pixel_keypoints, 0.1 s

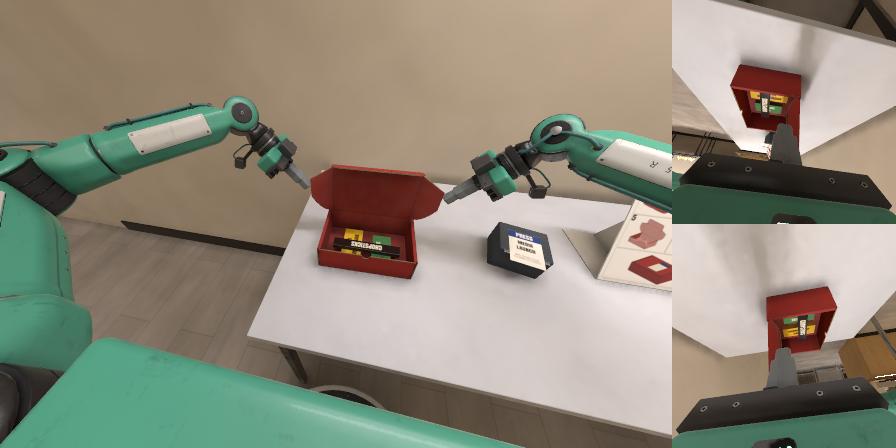R 278 -64 547, -64 45 63, -18 71 -69, 0. L -82 -108 595, 63 62 47, 18 -71 69, 0. Base. Camera 540, 0 -70 -72

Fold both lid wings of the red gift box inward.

R656424478601463485602473475 L441396469478444476474453466 B500500500
